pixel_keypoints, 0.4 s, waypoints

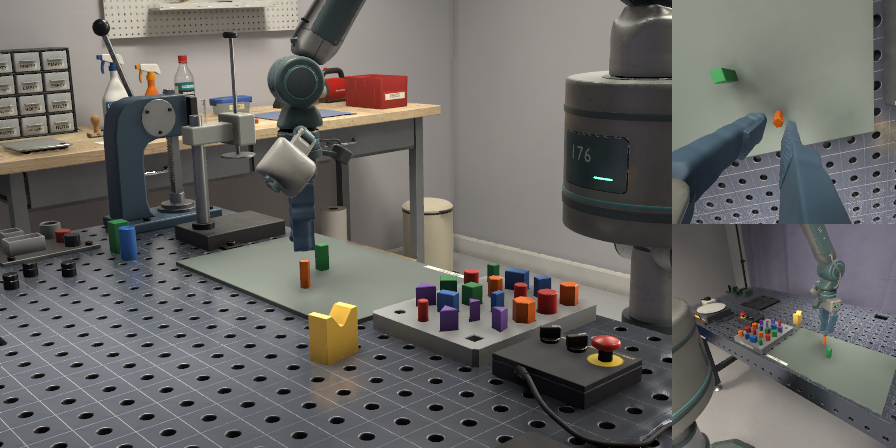R -50 29 1335, 4 97 23, 15 22 -96, 23. Base. Camera 425, -4 -97 -24

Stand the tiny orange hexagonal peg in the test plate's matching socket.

R465452507466558507471570508 B500500500
